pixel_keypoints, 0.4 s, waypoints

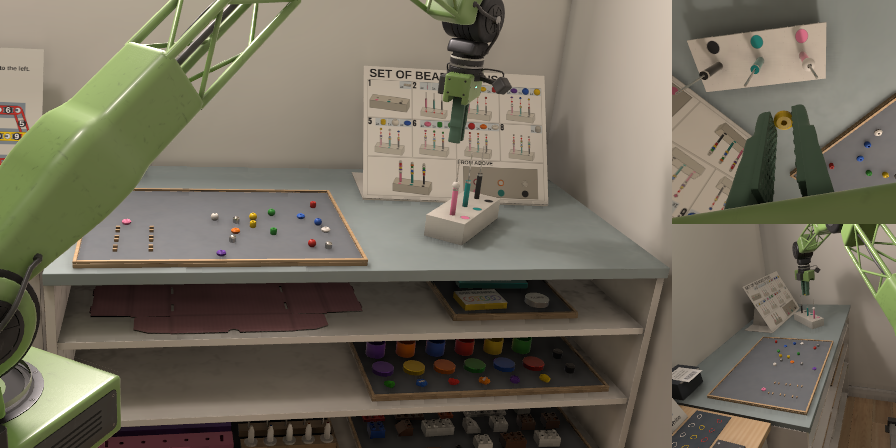R 232 -157 1605, -8 93 35, -38 29 -88, 16. Base. Camera 579, 8 -93 -35

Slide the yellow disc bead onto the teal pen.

R644293511637380509633386513
